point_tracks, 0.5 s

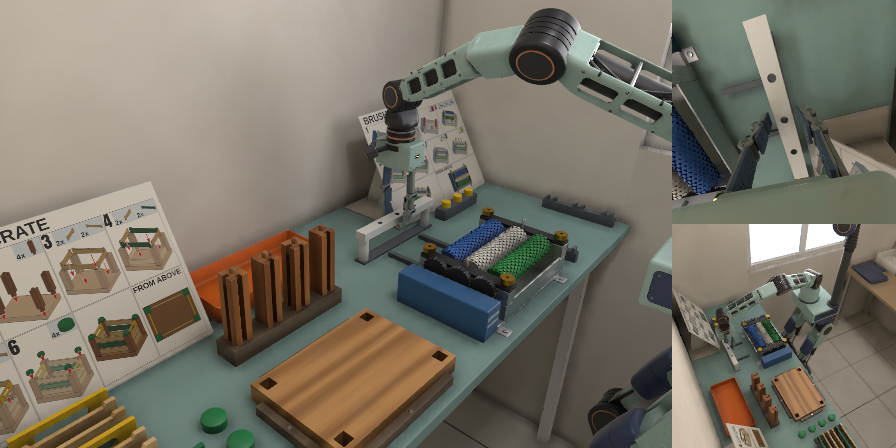R 144 -27 1323, 0 89 46, -73 -31 61, 48. Base. Camera 654, 0 -89 -45
0: (398.3, 163.9, 1.268)
1: (407.4, 215.8, 1.303)
2: (384.6, 207.3, 1.344)
base: (0.000, 0.000, 0.000)

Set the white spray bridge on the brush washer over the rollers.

0: (398.2, 166.0, 1.271)
1: (400.3, 215.1, 1.318)
2: (391.0, 211.6, 1.334)
